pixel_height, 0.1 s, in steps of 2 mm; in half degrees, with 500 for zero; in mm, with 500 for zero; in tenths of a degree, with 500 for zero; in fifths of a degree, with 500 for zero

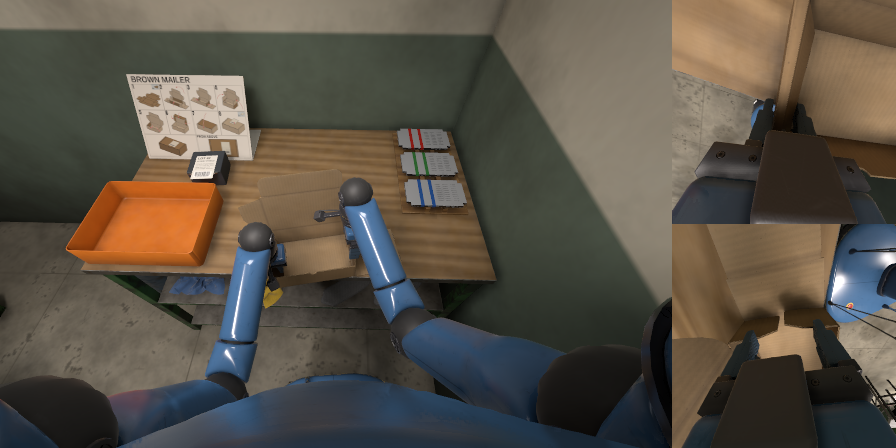R 45 723 423, 0 100 1, 16 1 -99, 79. L -183 771 362, -2 99 14, 99 0 16, 30. Base. Head -3 56. Camera 1626, 0 83 56, 100 0 0

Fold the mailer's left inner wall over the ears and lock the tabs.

R350243445499500500501 L271268424495500499470 B500500500
